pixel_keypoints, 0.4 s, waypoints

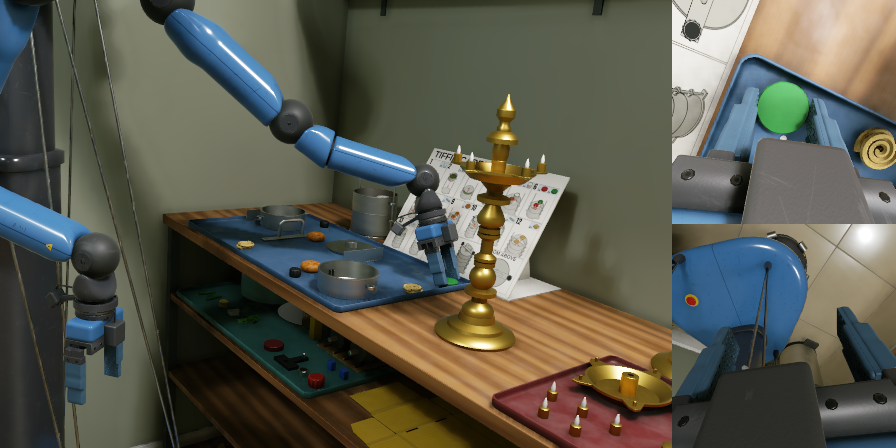R -407 267 1120, -9 97 23, -24 21 -95, 94. L 247 119 1475, 24 97 -2, -62 14 -77, 47. Base. Camera 1308, 8 -97 -24

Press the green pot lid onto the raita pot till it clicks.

R261635500 L597486496603568499616561494 B500500500
